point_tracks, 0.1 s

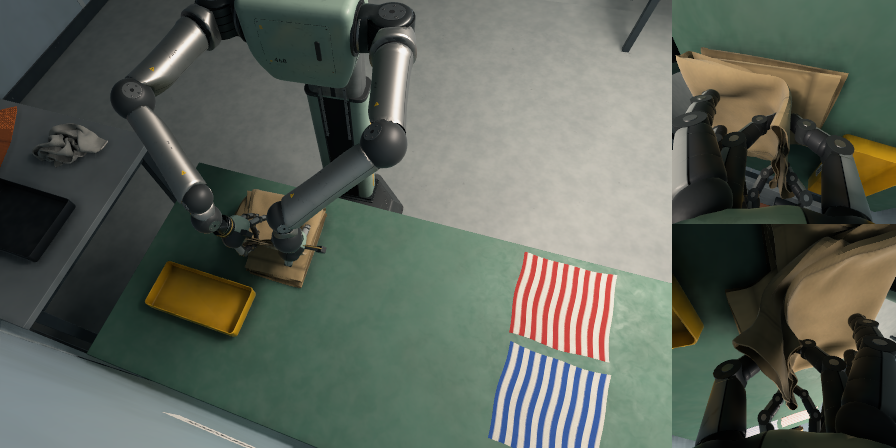R -246 52 1323, 36 28 89, 25 -95 20, 2, tips 0 -12 143, 23 78 145, 0 8 145, -23 81 144. L -125 77 1298, -3 19 98, -25 95 -19, 1, tips 0 11 143, 23 -78 145, 0 -8 145, -23 -78 145. Base. Camera 1280, -10 -47 -88
0: (230.9, 229.5, 1.216)
1: (252.5, 243.6, 1.320)
2: (254.6, 236.7, 1.325)
3: (0.000, -0.012, 0.143)
4: (0.023, 0.078, 0.145)
5: (0.000, 0.008, 0.145)
6: (-0.023, 0.081, 0.144)
10: (289.8, 243.0, 1.180)
11: (291.8, 252.4, 1.296)
12: (293.7, 245.5, 1.300)
13: (0.000, 0.011, 0.143)
14: (0.023, -0.078, 0.145)
15: (0.000, -0.008, 0.145)
16: (-0.023, -0.078, 0.145)
base: (0.000, 0.000, 0.000)

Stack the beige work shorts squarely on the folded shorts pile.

0: (231.4, 235.9, 1.228)
1: (253.0, 248.4, 1.334)
2: (254.9, 242.0, 1.338)
3: (0.000, 0.012, 0.130)
5: (0.000, -0.026, 0.122)
6: (-0.023, 0.082, 0.144)
10: (290.5, 249.5, 1.193)
11: (292.5, 257.2, 1.309)
12: (294.3, 250.8, 1.313)
13: (0.000, -0.012, 0.130)
15: (0.000, 0.026, 0.122)
